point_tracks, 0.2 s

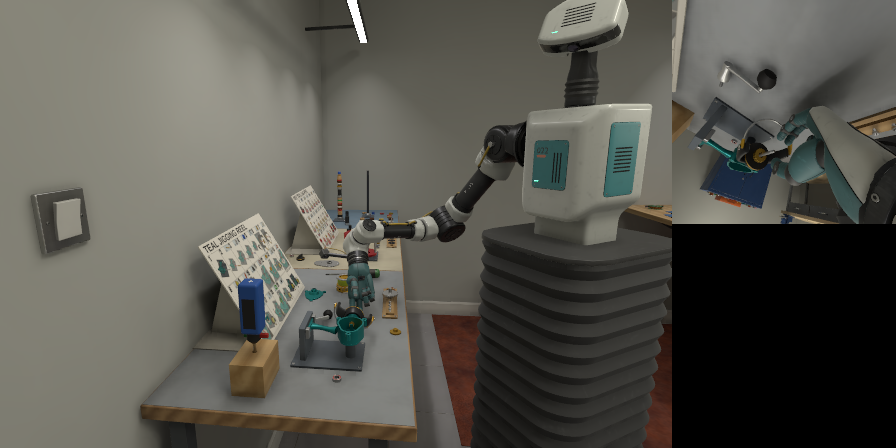R 53 210 1043, -2 25 -97, 8 97 25, 28, tips 15 27 124, 23 70 125, 6 70 124, -10 40 66, -21 39 59. Base. Camera 1300, -2 -98 -21
0: (353.6, 283.1, 1.159)
1: (354.2, 292.7, 1.037)
2: (355.5, 309.1, 1.048)
3: (0.015, 0.027, 0.124)
4: (0.023, 0.070, 0.125)
5: (0.006, 0.070, 0.124)
6: (-0.010, 0.040, 0.066)
7: (-0.021, 0.039, 0.059)
base: (0.000, 0.000, 0.000)

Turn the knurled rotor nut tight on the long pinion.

0: (352.8, 283.8, 1.158)
1: (354.5, 297.2, 1.038)
2: (354.7, 307.6, 1.046)
3: (0.016, 0.042, 0.120)
4: (0.022, 0.060, 0.123)
5: (0.006, 0.061, 0.122)
6: (-0.010, 0.040, 0.065)
7: (-0.021, 0.039, 0.058)
